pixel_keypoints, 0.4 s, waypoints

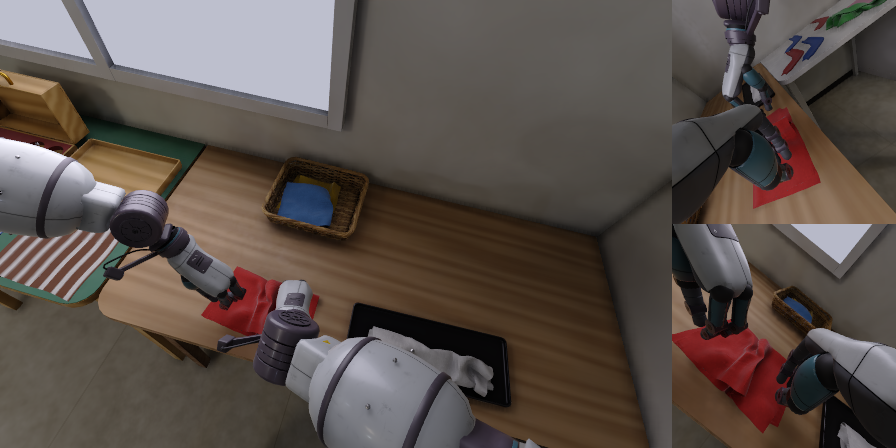R -95 211 727, -6 58 81, 11 -80 58, 7, tips 21 45 153, 30 72 154, 6 72 154. L -265 169 747, -7 58 81, -94 -30 13, 7, tips 22 -44 153, 30 -72 155, 6 -72 154. Base. Camera 777, 7 -58 -81

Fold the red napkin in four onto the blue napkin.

R451618546452658538456637542t500500500i500500500m500500500 L375585537381613533395621532t500500500i500500499m500500500 B500500500
